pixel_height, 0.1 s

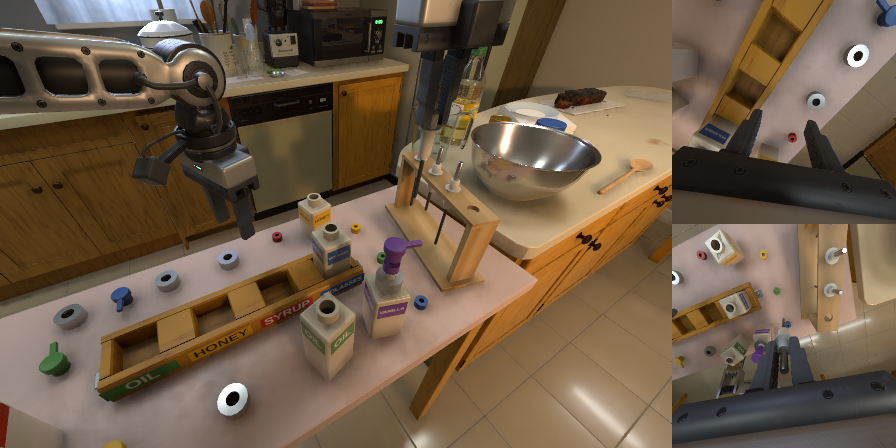R 121 120 355, 1 100 0, 93 0 38, 15. L -160 279 337, 0 100 0, -79 0 62, 54. Base. Camera 424, 0 64 77, 100 0 0

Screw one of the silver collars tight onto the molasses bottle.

R393119299500519501496 L203229131500485500500 B500500500
